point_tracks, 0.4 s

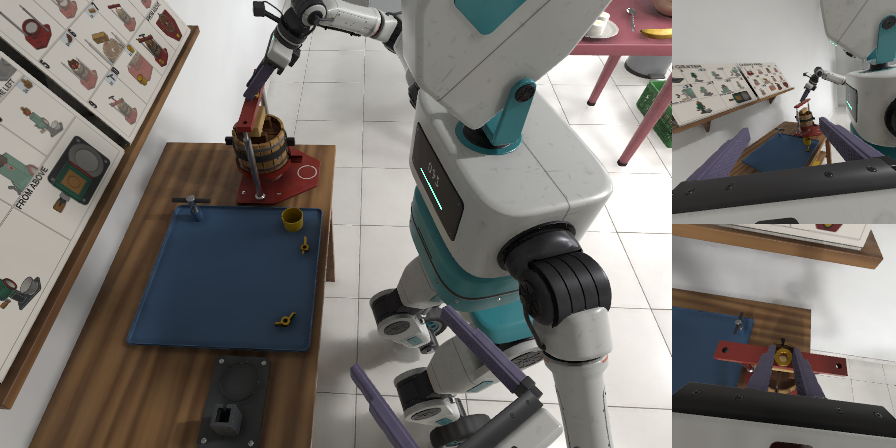R -211 -335 1087, -60 48 64, 5 -78 63, 32. L 86 147 525, -55 -59 59, 84 -42 35, 128. Base. Camera 918, -2 -63 -78
0: (274.5, 53.1, 1.010)
1: (248.3, 94.5, 1.071)
2: (251.9, 82.5, 1.103)
10: (480.4, 432.8, 0.454)
11: (451.9, 314.8, 0.551)
12: (355.7, 378.6, 0.499)
base: (0.000, 0.000, 0.000)

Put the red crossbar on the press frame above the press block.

0: (273.6, 58.0, 1.020)
1: (248.6, 94.8, 1.091)
2: (250.0, 90.1, 1.103)
10: (481.1, 432.9, 0.454)
11: (452.3, 314.9, 0.551)
12: (356.2, 378.8, 0.498)
